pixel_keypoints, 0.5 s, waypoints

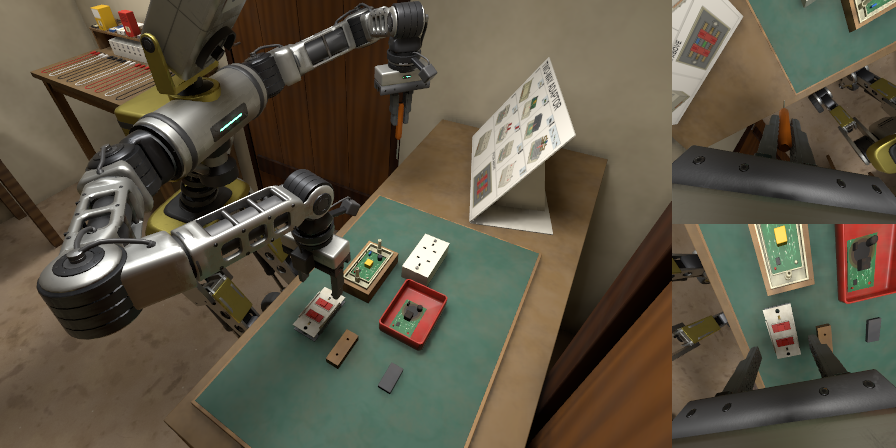R -29 108 704, 6 73 68, 83 35 -44, 66. L 148 -246 885, 5 73 69, -97 20 -14, 15. Base. Camera 668, -5 -73 -68

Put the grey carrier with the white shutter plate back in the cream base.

R476546535464594530499624532 L566264500558342501566340499 B500500500
